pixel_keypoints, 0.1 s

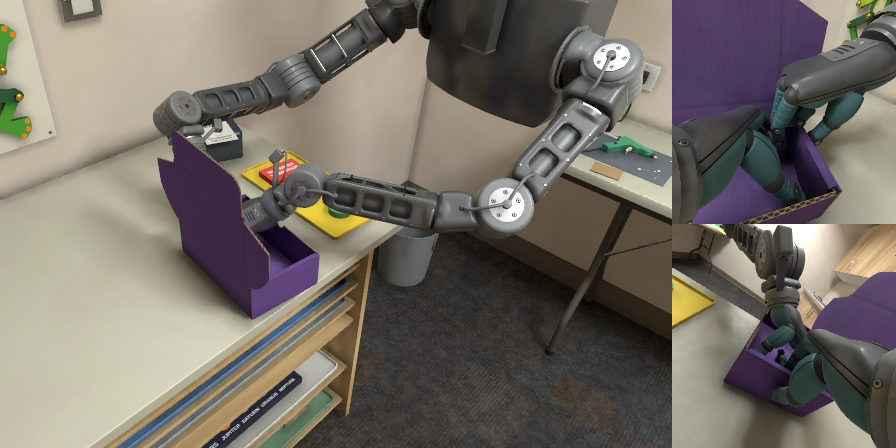R -236 -8 1135, 2 89 45, 58 35 -73, 9, tips 15 28 125, 15 62 125, 7 44 68, -10 41 66. L -230 20 1147, -47 35 81, 73 -36 58, 63, tips 15 6 124, 15 -100 125, 6 -43 74, -10 -40 66. Base. Camera 1577, 8 -79 -61

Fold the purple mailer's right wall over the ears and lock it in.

R376423512382503510386509516t500516496i500500500m499500516r500499500 L408482499404504497371525500t500500500i500500500m500500499r500500500 B500500500
